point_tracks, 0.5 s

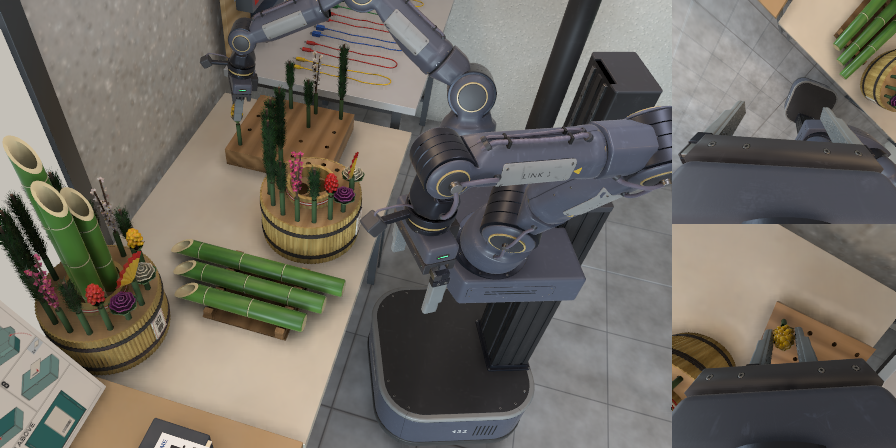R -265 -299 1571, -20 68 70, -22 -73 65, 31. L 118 75 892, -6 68 73, -31 -71 63, 110. Base. Camera 1142, 3 -67 -74
0: (239.5, 72.1, 1.487)
1: (236.9, 116.7, 1.555)
2: (234.7, 105.3, 1.588)
10: (426.8, 218.8, 0.804)
11: (396.7, 241.3, 0.933)
12: (430.2, 307.1, 0.851)
base: (0.000, 0.000, 0.000)

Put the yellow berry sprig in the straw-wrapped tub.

0: (238.8, 62.9, 1.467)
1: (236.0, 108.1, 1.535)
2: (233.9, 97.4, 1.566)
10: (426.7, 218.8, 0.804)
11: (396.6, 241.3, 0.933)
12: (430.1, 307.2, 0.851)
